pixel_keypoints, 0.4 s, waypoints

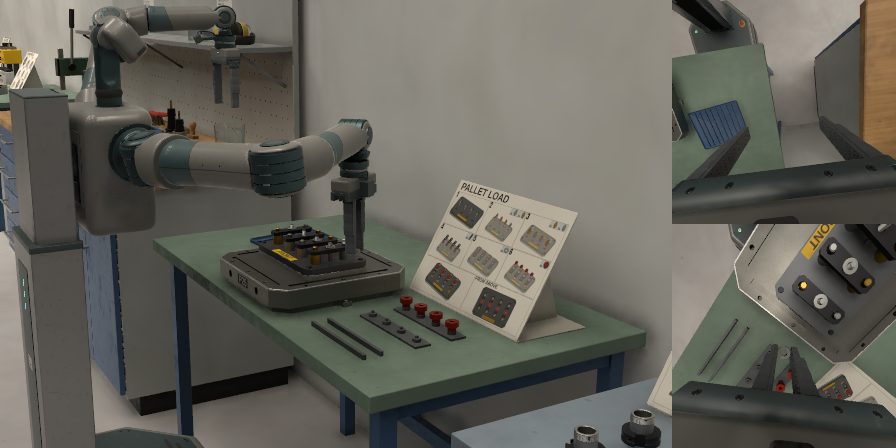R 43 52 2095, 1 97 23, 52 -21 83, 22. L -343 -383 2854, 0 97 24, -47 -21 86, 128. Base. Camera 703, 0 -97 -24

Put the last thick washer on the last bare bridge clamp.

R480422565479496569483493560 L389259500 B500500500
